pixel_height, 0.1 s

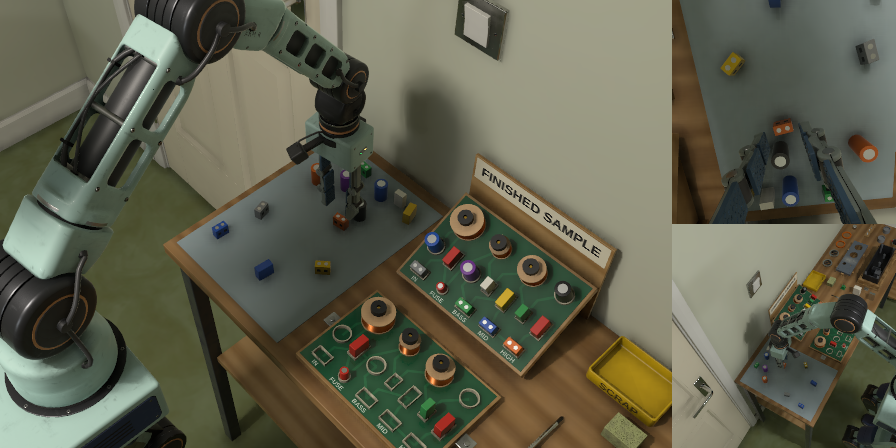R -7 1062 925, 0 100 1, -78 -1 63, 40. Base. Camera 1131, -1 77 63, 100 1 0

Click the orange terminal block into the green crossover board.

R340200066500500500500 B500500500
